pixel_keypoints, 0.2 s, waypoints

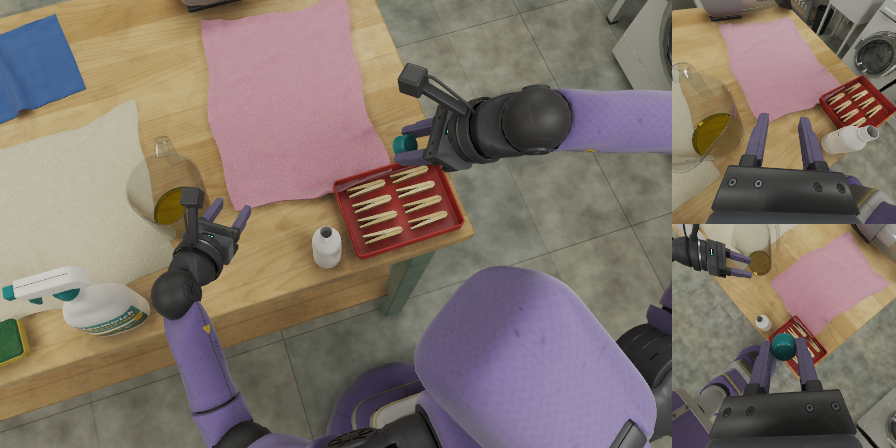R 90 -96 711, -59 3 80, 28 -93 23, 26. L -159 -21 882, 26 -63 73, 96 26 -12, 34. Camera 994, 0 -33 -94

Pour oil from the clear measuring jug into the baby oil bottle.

R650358500570393504574370496 L357541491400468501365460497
